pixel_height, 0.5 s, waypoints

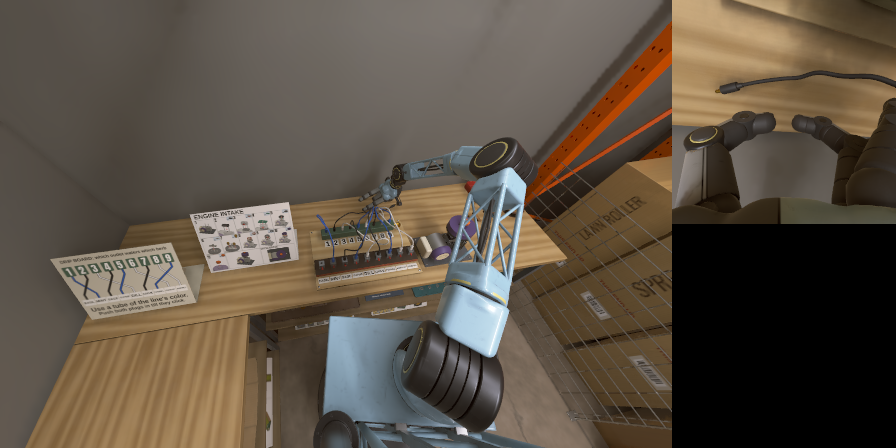R 259 939 866, -19 95 24, -94 -10 -34, 19, tips 0 -22 158, 30 125 157, 0 20 160, -30 125 157. Base. Head 3 53. Camera 1004, 0 80 60, 100 0 0

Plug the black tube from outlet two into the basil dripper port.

R389195105496569497509t500496500i500499500m500505500r500500500 B500500500
